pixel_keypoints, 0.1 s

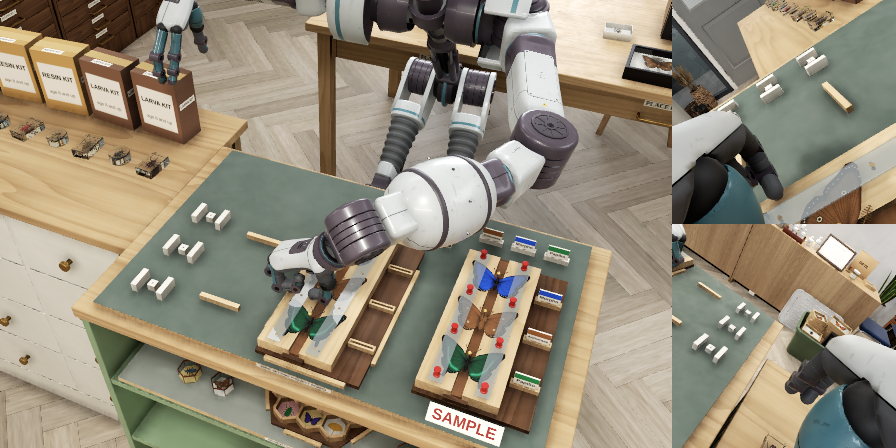R -327 -356 1521, 0 74 67, -38 62 -69, 119, tips 21 -14 152, 30 130 154, 6 130 155. L -63 130 1264, 1 73 69, 92 26 -29, 14, tips 24 -34 133, 26 -82 135, 9 -55 84. Base. Camera 988, 0 -74 -67

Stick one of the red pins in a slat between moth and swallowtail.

R342178500t500500500i500500500 L462520492473595492458589491t500500500i500500500m500500503 B500500500
